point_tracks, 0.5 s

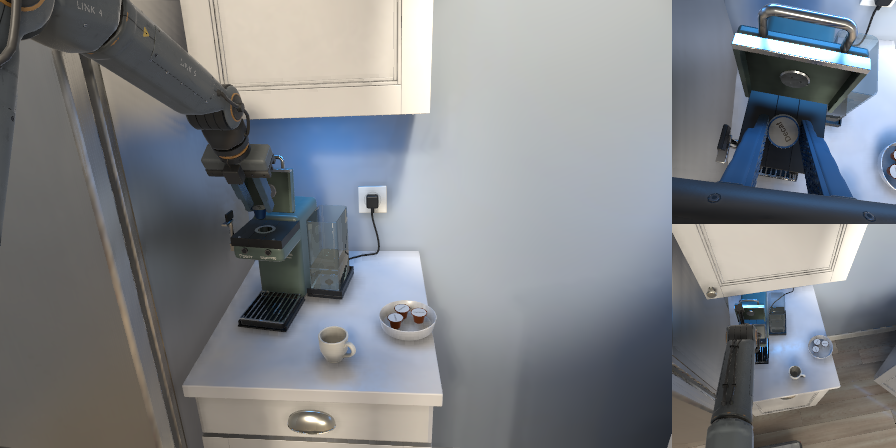R -168 -42 978, 14 57 81, 98 5 -20, 36. Camera 602, -5 -93 -37
0: (241.2, 167.0, 0.881)
1: (246.2, 203.3, 0.984)
2: (270.3, 204.2, 0.973)

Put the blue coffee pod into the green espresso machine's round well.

0: (245.7, 178.9, 0.902)
1: (251.0, 213.2, 1.005)
2: (273.5, 214.3, 0.993)
